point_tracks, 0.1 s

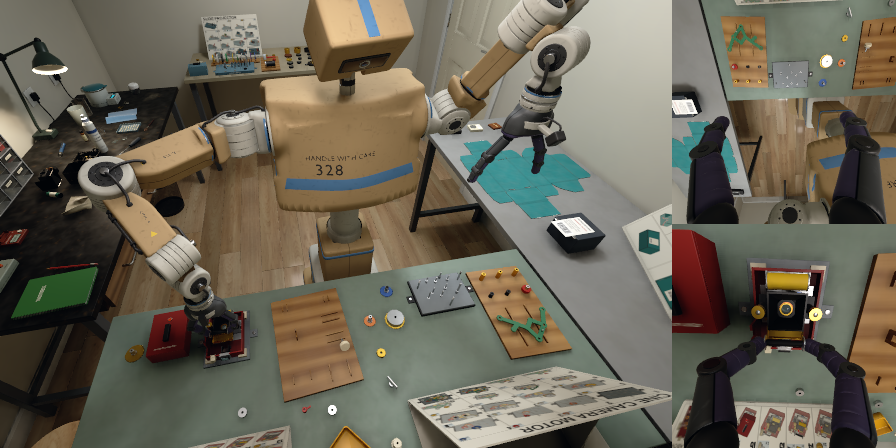R -311 281 841, 1 70 71, 98 -14 13, 42, tips 0 -29 146, 0 30 146. L 362 -110 681, 1 70 71, -98 15 -13, 126, tips 0 75 146, 0 -74 147. Base. Camera 888, -1 -70 -71
0: (203.6, 305.8, 0.756)
1: (204.9, 331.6, 0.837)
2: (229.3, 327.3, 0.845)
3: (0.000, -0.029, 0.146)
4: (0.000, 0.030, 0.146)
10: (528.4, 118.7, 0.595)
11: (472.9, 175.5, 0.671)
12: (535.2, 167.0, 0.690)
13: (0.000, 0.075, 0.146)
14: (0.000, -0.074, 0.147)
base: (0.000, 0.000, 0.000)

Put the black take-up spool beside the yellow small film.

0: (205.7, 308.3, 0.764)
1: (209.8, 333.0, 0.847)
2: (228.0, 329.8, 0.853)
3: (0.000, -0.016, 0.142)
4: (0.000, 0.009, 0.140)
10: (528.6, 118.8, 0.595)
11: (473.0, 175.6, 0.671)
12: (535.2, 167.2, 0.690)
